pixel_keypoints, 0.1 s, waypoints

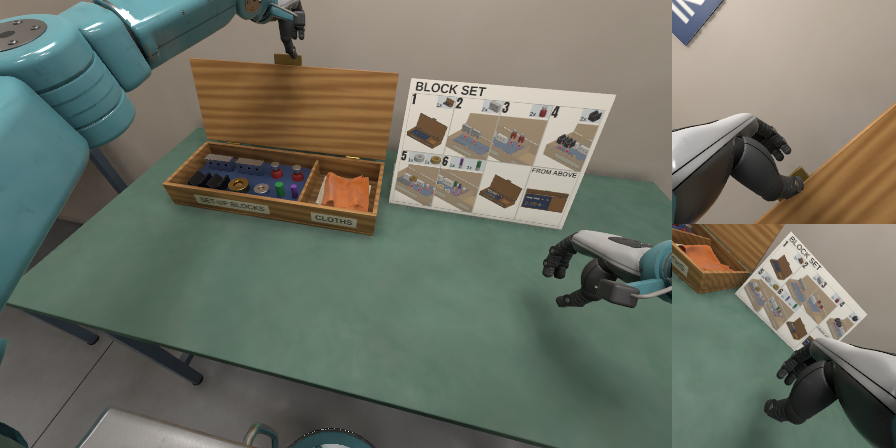R 342 93 403, 0 67 74, 21 -73 65, 34, tips 15 22 124, 21 71 125, 4 72 125. L -89 -403 585, 11 22 97, -19 96 -20, 36, tips 15 -21 124, 21 -72 125, 4 -72 125. Base. Head 12 48. Camera 491, 0 -67 -74

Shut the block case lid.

R778510513724612503711563511t500500500i500501500m500500501 L441145511455246508461217509t500500500i500500500m500500500 B513512500
